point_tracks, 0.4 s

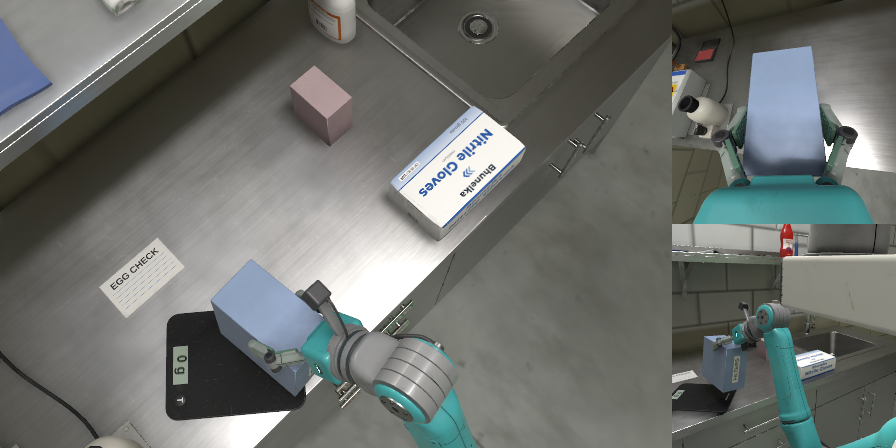R -75 133 894, -70 -17 70, 62 -63 47, 82. Camera 1985, -4 -37 -93
0: (341.9, 348.7, 0.810)
1: (253.2, 349.3, 0.870)
2: (303.0, 296.2, 0.917)

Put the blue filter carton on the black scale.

0: (299.5, 353.6, 0.813)
1: (226.3, 364.4, 0.887)
2: (263.4, 306.4, 0.920)
